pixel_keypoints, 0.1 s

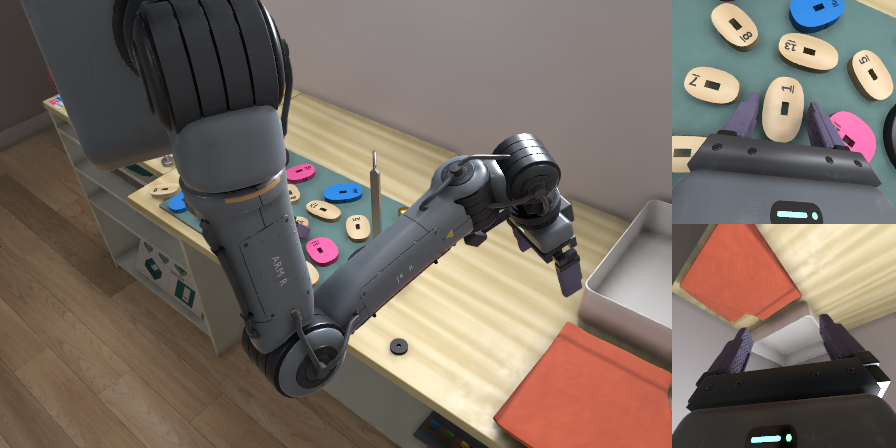R 315 58 909, 39 61 69, -37 -59 72, 94. L -103 8 1407, 40 19 90, 84 30 -44, 66. Base. Camera 948, -7 -75 -65

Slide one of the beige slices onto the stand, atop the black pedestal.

L428488500463508506447499494 B500500500
